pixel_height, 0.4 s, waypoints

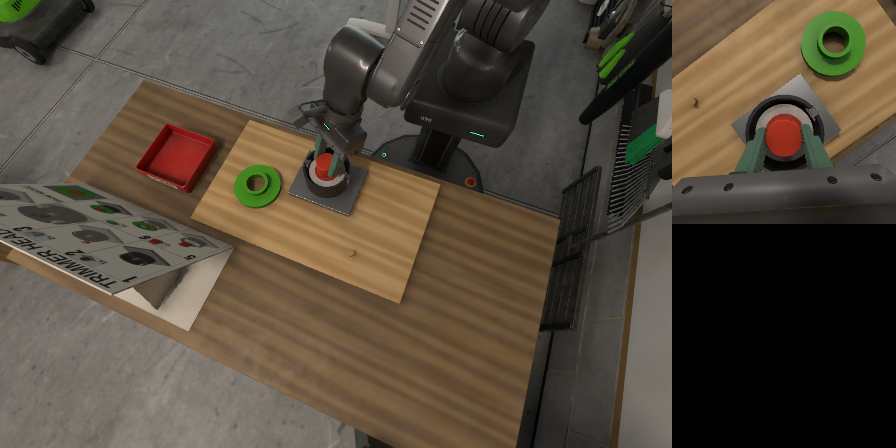R -39 570 344, -25 95 -18, -59 0 81, 39. Camera 676, -3 94 35, 100 3 0

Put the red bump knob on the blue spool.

R326162106500500500513
